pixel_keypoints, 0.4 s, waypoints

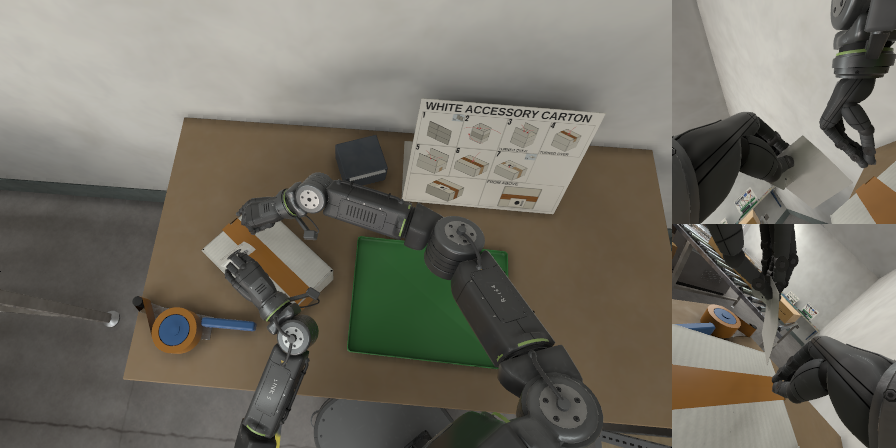R -189 13 949, -34 35 87, -93 3 -37, 0, tips 12 34 104, 18 42 106, 3 41 105, -10 42 102, -23 75 92. L -201 73 853, -60 -37 71, 34 69 64, 0, tips 12 -36 102, 18 -42 105, 3 -44 104, -10 -36 100, -23 -40 92. Base. Camera 1066, 0 -32 -95

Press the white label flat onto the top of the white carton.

R431480498426509498417509499t501504498i500498499m500500499l501500500 L433595499408558499404549499t502473484i497526483m501511493l500500500 B500500500
